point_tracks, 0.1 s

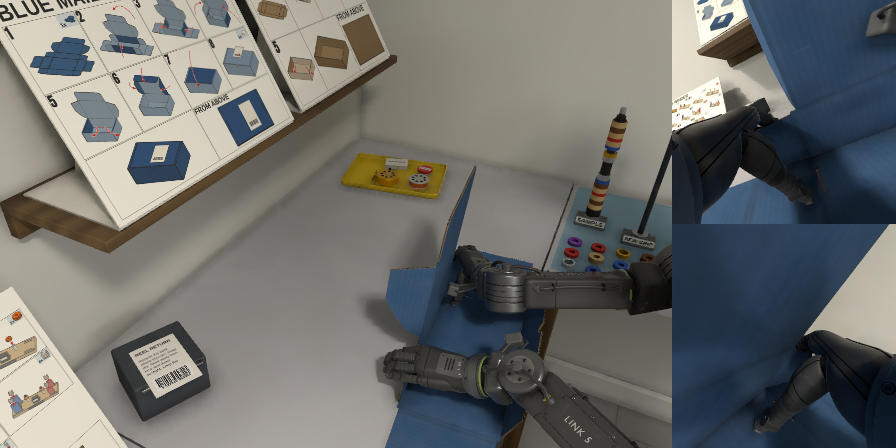R 239 112 1141, -25 49 84, 6 -86 51, 81, tips 13 -13 102, 18 90 104, 3 89 105, -11 105 93, -24 90 85. L 137 247 934, -30 46 83, 88 46 6, 81, tips 13 10 103, 18 -91 104, 3 -92 104, -10 -91 102, -23 -88 85. Base. Camera 1507, 0 -84 -54
0: (478.6, 251.8, 1.041)
1: (452.9, 300.5, 1.115)
2: (450.3, 256.0, 1.167)
3: (0.013, -0.013, 0.102)
4: (0.018, 0.090, 0.104)
5: (0.003, 0.089, 0.105)
6: (-0.011, 0.105, 0.093)
7: (-0.024, 0.090, 0.085)
10: (450.5, 350.8, 0.834)
11: (442.6, 383.8, 0.937)
12: (390.2, 357.0, 0.931)
13: (0.013, 0.010, 0.103)
14: (0.018, -0.091, 0.104)
15: (0.003, -0.092, 0.104)
16: (-0.010, -0.091, 0.102)
17: (-0.023, -0.088, 0.085)
base: (0.000, 0.000, 0.000)

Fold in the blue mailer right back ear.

0: (479.5, 245.8, 1.047)
1: (454.0, 294.6, 1.122)
2: (451.4, 250.6, 1.173)
3: (0.013, -0.015, 0.101)
4: (0.017, 0.094, 0.101)
5: (0.003, 0.094, 0.103)
6: (-0.011, 0.100, 0.096)
7: (-0.024, 0.092, 0.083)
10: (452.4, 356.5, 0.841)
11: (440.3, 387.4, 0.945)
12: (391.9, 361.7, 0.936)
13: (0.013, -0.002, 0.106)
14: (0.018, -0.083, 0.106)
15: (0.003, -0.089, 0.104)
16: (-0.010, -0.090, 0.102)
17: (-0.024, -0.088, 0.085)
